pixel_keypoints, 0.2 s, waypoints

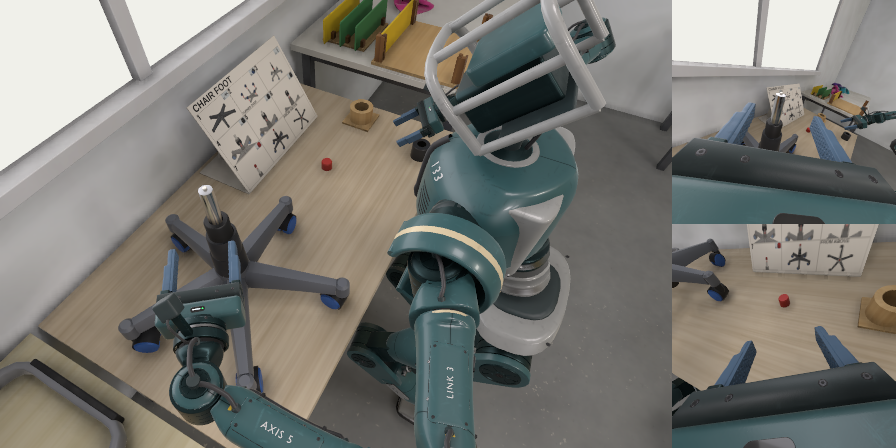R 188 -271 1238, -83 35 42, -2 -78 62, 83. L -202 47 641, -18 -76 63, 98 -14 12, 78. Base. Camera 955, 0 -61 -79

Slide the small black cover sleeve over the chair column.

R616336515582384512575350511 L366651500
